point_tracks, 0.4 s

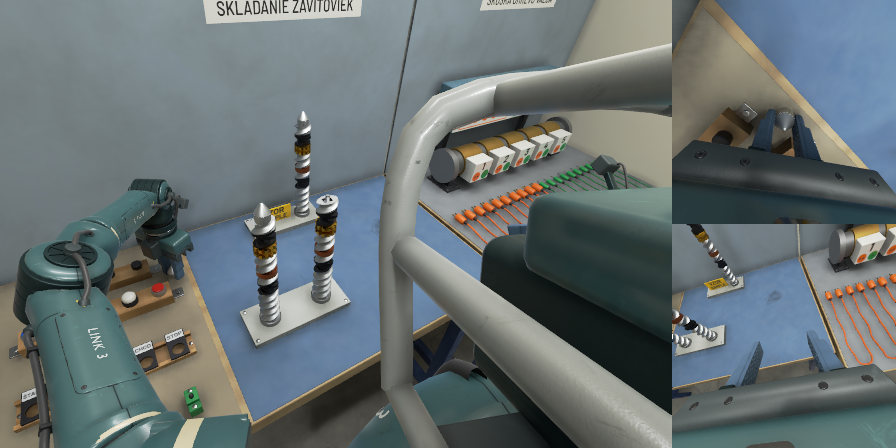R 351 1 656, -42 4 91, 87 -27 42, 62. L -370 106 818, -8 77 63, 90 32 -28, 25. Base. Camera 651, 7 -76 -64
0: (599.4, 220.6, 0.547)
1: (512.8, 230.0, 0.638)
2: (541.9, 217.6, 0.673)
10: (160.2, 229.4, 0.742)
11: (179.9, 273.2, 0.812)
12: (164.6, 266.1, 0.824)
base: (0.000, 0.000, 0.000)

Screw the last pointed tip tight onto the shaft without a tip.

0: (599.2, 220.6, 0.547)
1: (512.7, 230.0, 0.639)
2: (541.8, 217.7, 0.673)
10: (167.0, 204.1, 0.696)
11: (183.6, 250.4, 0.770)
12: (174.9, 247.9, 0.774)
